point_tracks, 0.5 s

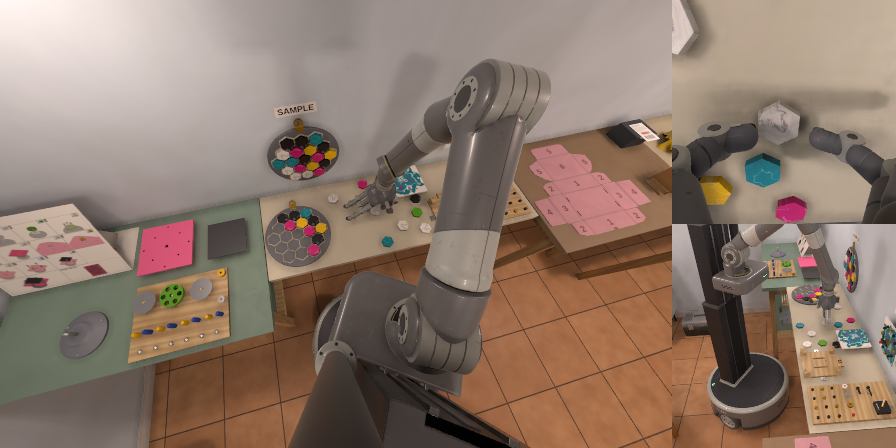R 171 -65 976, -3 44 90, -98 15 -10, 47, tips 0 -36 158, 30 124 157, 0 34 161, -30 123 159. Base. Head 19 64. Camera 878, 0 -43 -90
0: (379.9, 192.5, 0.869)
1: (381.6, 207.0, 0.979)
2: (366.8, 209.2, 0.972)
3: (0.000, -0.036, 0.158)
4: (0.030, 0.124, 0.157)
5: (0.000, 0.034, 0.161)
6: (-0.030, 0.123, 0.159)
base: (0.000, 0.000, 0.000)
head: (0.327, 1.121)

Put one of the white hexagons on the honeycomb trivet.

0: (380.4, 192.7, 0.873)
1: (382.2, 207.0, 0.984)
2: (367.3, 209.3, 0.978)
3: (0.000, -0.037, 0.158)
6: (-0.030, 0.126, 0.156)
head: (0.325, 1.120)
